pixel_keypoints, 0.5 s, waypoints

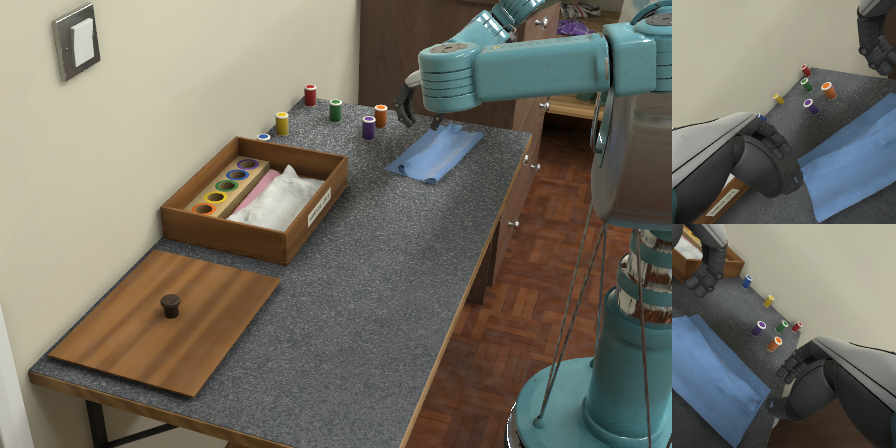R 258 -288 1856, -2 85 53, -91 -23 34, 33, tips 15 23 124, 21 71 126, 4 71 125. L 168 -199 1714, -2 85 53, 91 24 -34, 32, tips 15 -24 124, 21 -71 125, 4 -71 125. Base. Camera 845, 1 -85 -53

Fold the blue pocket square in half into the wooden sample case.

R647254500652339499626330502t500499500i500500500m500500500 L610301505618391503591380507t500500500i500500500m500501500 B500500500
